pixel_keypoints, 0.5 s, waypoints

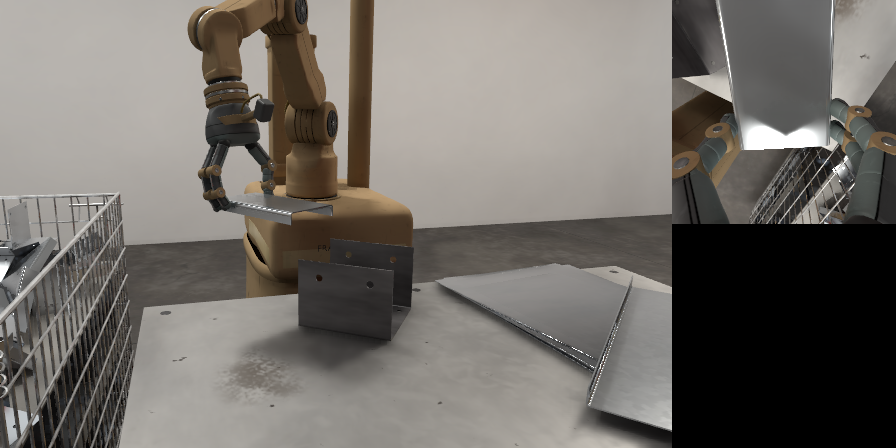R -125 -37 723, 17 98 4, -69 15 -71, 66, tips 0 -41 122, 10 39 123, -10 39 123. Camera 299, 1 -97 -22

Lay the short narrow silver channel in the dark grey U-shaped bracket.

R454330509486449525467461520t500538490i500466492m500467493
